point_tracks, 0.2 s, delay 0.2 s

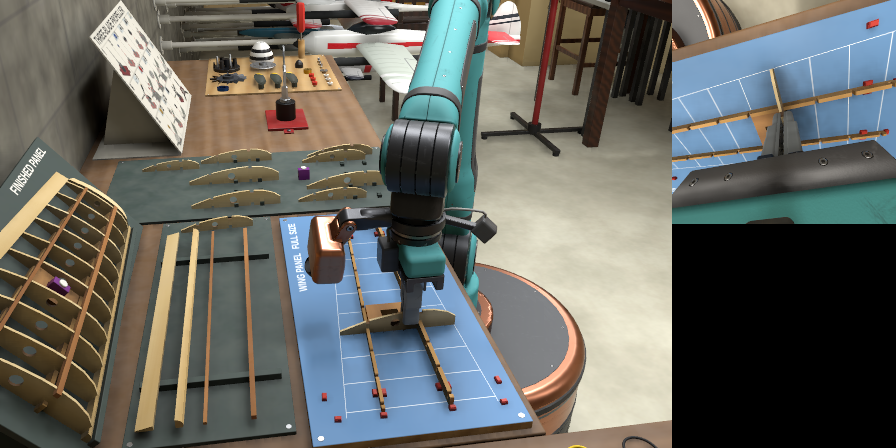R 98 118 839, 0 87 49, 15 49 -86, 2. Camera 538, 0 -87 -49
0: (414.4, 233.9, 0.780)
1: (406.7, 306.4, 0.849)
2: (410.9, 316.7, 0.829)

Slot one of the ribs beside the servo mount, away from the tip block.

0: (414.0, 231.9, 0.778)
1: (405.0, 301.4, 0.854)
2: (412.0, 318.4, 0.821)
